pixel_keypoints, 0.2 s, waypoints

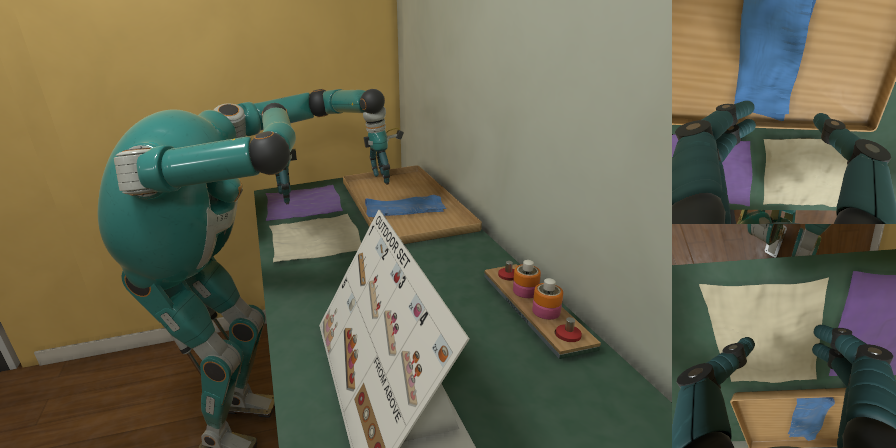R -152 -91 1426, 8 90 43, -18 -42 89, 65, tips 0 -42 145, 12 40 146, -12 40 146. L 148 -155 1505, 17 89 43, 18 40 -90, 65, tips 0 42 145, 12 -40 146, -12 -40 147. Base. Camera 667, -9 -90 -43

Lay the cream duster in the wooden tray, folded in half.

R442401497448467494446450500t500500500i500500500m500500500 L535375488544437485536423492t500500500i500500500m500500500 B500500500
